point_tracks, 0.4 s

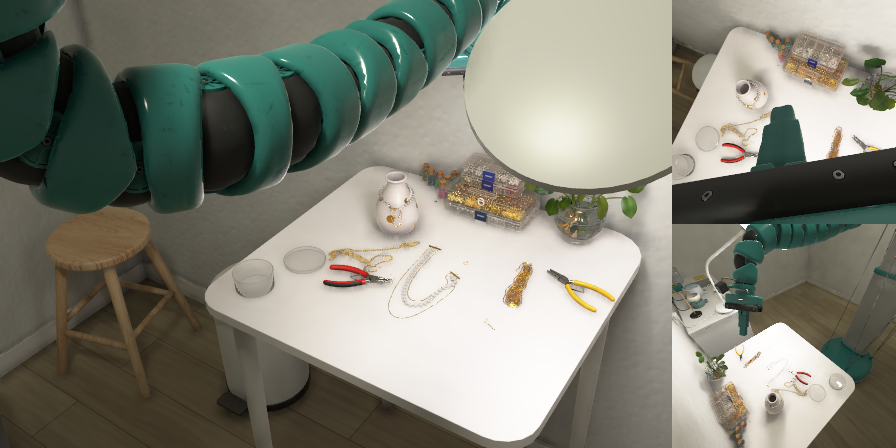R 218 -222 1178, 5 36 93, 100 -5 -3, 0. Camera 819, -6 -84 -54
0: (480.0, 42.4, 1.066)
1: (463.6, 86.2, 1.178)
2: (476.0, 85.5, 1.178)

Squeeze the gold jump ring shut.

0: (479.2, 69.4, 1.089)
1: (463.1, 109.8, 1.201)
2: (475.2, 109.2, 1.200)
